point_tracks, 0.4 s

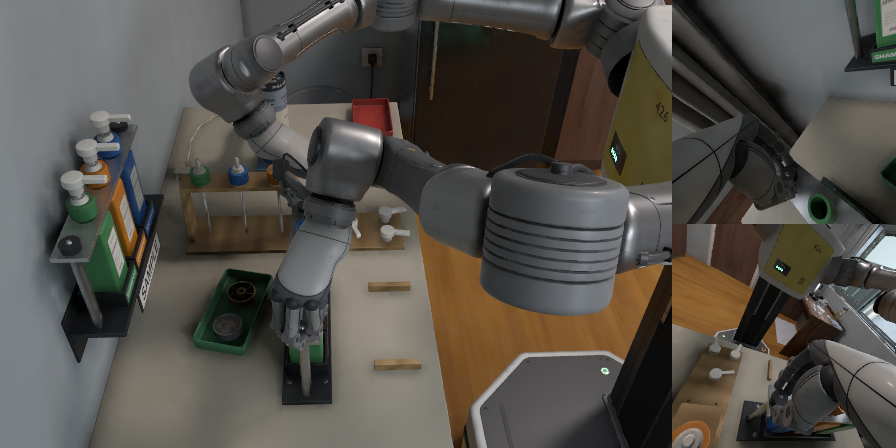R -49 -35 1073, 1 74 67, 93 24 -28, 21, tips 15 31 134, 26 67 136, 7 68 136, -11 43 71. L -45 131 883, 2 75 66, 39 -61 69, 20, tips 15 -32 134, 26 -67 135, 6 -67 135, -11 -44 71. Base. Camera 1638, -2 -75 -66
0: (300.2, 137.9, 0.992)
1: (292.0, 197.6, 1.079)
2: (315.8, 203.5, 1.067)
3: (0.015, 0.031, 0.134)
4: (0.026, 0.067, 0.136)
5: (0.007, 0.068, 0.136)
6: (-0.011, 0.043, 0.071)
10: (294.9, 257.0, 0.804)
11: (307.1, 312.9, 0.896)
12: (294.0, 334.6, 0.869)
13: (0.015, -0.032, 0.134)
14: (0.026, -0.067, 0.135)
15: (0.006, -0.067, 0.135)
16: (-0.011, -0.044, 0.071)
base: (0.000, 0.000, 0.000)

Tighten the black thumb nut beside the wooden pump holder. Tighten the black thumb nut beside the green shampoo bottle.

0: (299.9, 137.1, 0.994)
1: (301.4, 195.7, 1.082)
2: (306.2, 204.2, 1.066)
3: (0.016, 0.045, 0.130)
4: (0.024, 0.061, 0.133)
5: (0.007, 0.061, 0.132)
6: (-0.011, 0.043, 0.067)
10: (296.0, 256.9, 0.804)
11: (309.5, 321.0, 0.886)
12: (292.9, 326.0, 0.880)
13: (0.017, -0.047, 0.130)
14: (0.024, -0.062, 0.133)
15: (0.006, -0.060, 0.132)
16: (-0.011, -0.044, 0.065)
